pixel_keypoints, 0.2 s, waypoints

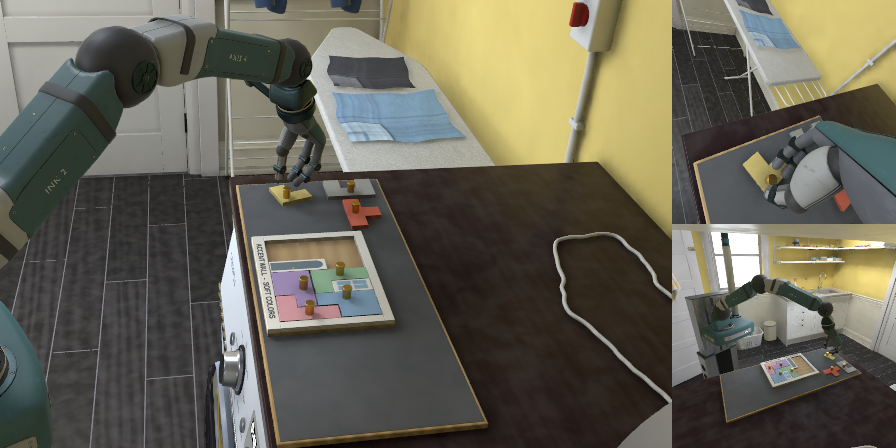R -84 -85 1456, -38 85 37, 70 1 71, 20, tips 15 29 125, 24 64 126, 6 64 125. Base. Camera 1809, 5 -84 -53

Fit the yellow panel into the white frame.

R477343503443432503460433503t500500500i500500500m500500500 B500500500
